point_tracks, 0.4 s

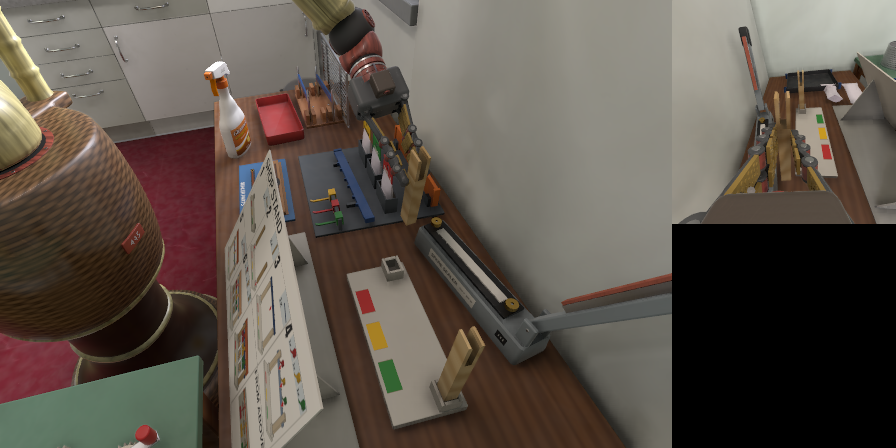R 123 -87 606, 34 92 -18, -94 33 -13, 19. Base. Camera 1253, -5 -70 -71
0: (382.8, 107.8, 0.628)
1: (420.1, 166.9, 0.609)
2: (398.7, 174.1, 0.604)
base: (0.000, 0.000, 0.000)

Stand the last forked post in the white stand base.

0: (374.4, 142.3, 0.662)
1: (400.0, 198.6, 0.616)
2: (388.5, 201.0, 0.614)
